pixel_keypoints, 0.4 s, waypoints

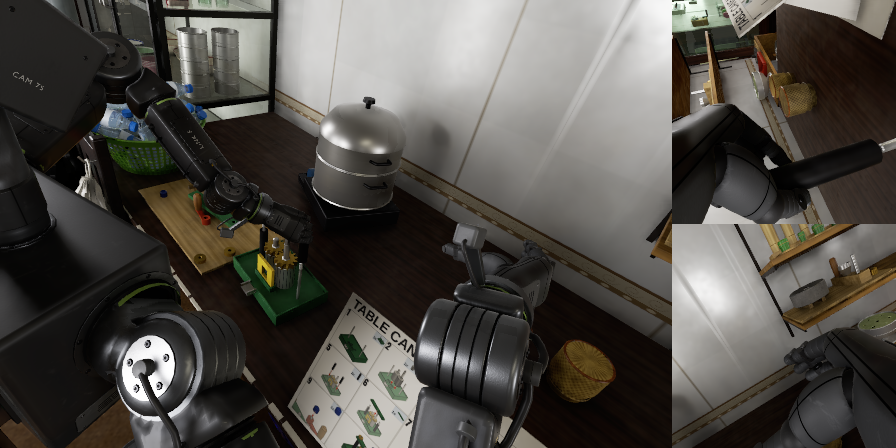R 188 31 436, -6 -30 95, 100 0 6, 81, tips 13 -10 103, 18 89 104, 3 90 105, -11 90 102, -24 88 86. L -70 23 803, 40 15 90, -78 -46 42, 10, tips 14 -24 104, 13 -54 105, 6 -38 54, -9 -36 49, -18 -34 44. Base. Camera 752, 14 -79 -59

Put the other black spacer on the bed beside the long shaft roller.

R714610500612537500692536500t500500500 L439507511464515507471521512t500494499i501507498m500500500r500500500l500499499 B500500500
